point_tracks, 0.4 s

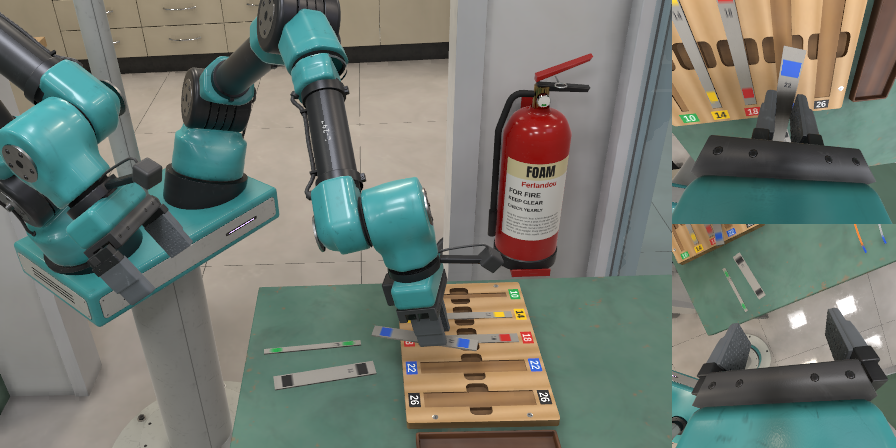R -216 50 861, 62 74 25, -24 49 -84, 94. L 136 149 996, 29 86 42, -26 49 -83, 21. Camera 752, -6 -83 -55
0: (86.5, 189.3, 0.831)
1: (176.9, 240.5, 0.909)
2: (133.9, 291.3, 0.814)
10: (411.1, 257.2, 0.946)
11: (429.9, 338.6, 0.979)
12: (434.3, 320.7, 1.013)

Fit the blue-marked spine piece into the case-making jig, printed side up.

0: (86.5, 189.4, 0.831)
1: (176.9, 240.5, 0.909)
2: (133.9, 291.4, 0.814)
10: (447.0, 271.2, 0.942)
11: (468.4, 344.7, 0.988)
12: (466.7, 335.6, 1.005)
